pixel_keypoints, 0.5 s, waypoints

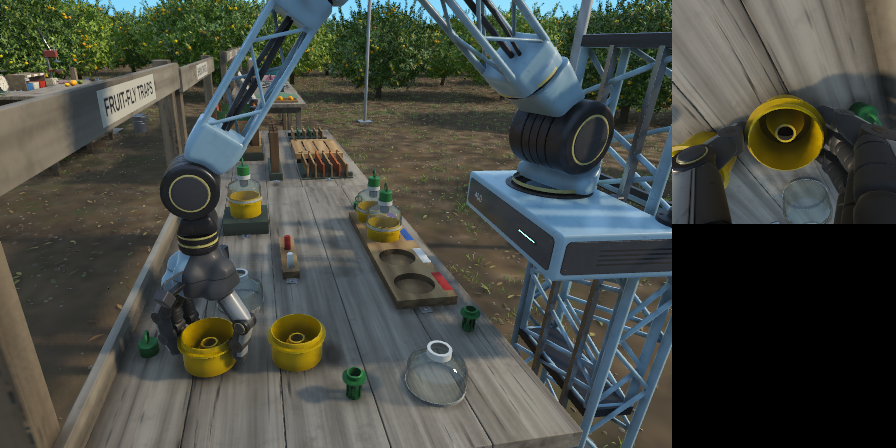R -215 198 735, -2 92 39, -93 -16 33, 90, tips 0 -58 177, 30 48 178, 0 56 178, -30 49 178. Base. Camera 518, 1 -92 -39

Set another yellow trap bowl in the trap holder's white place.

R362514455394622461346604455t500511499i500493500m500486499r500495499
